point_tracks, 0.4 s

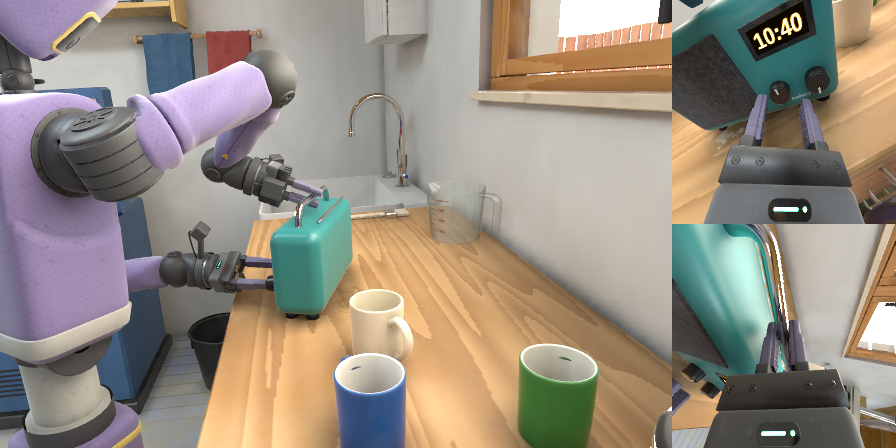R -40 -48 859, 95 32 3, 31 -88 -35, 12. L -128 89 862, 97 2 -25, -19 72 -67, 37. Camera 372, -6 -96 -28
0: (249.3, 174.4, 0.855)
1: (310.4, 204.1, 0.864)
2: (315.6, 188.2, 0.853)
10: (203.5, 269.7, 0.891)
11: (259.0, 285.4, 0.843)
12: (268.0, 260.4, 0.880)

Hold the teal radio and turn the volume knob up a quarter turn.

0: (249.1, 173.8, 0.855)
1: (311.2, 200.7, 0.862)
2: (314.5, 190.6, 0.855)
10: (212.0, 269.6, 0.891)
11: (266.8, 281.6, 0.837)
12: (277.5, 263.6, 0.885)
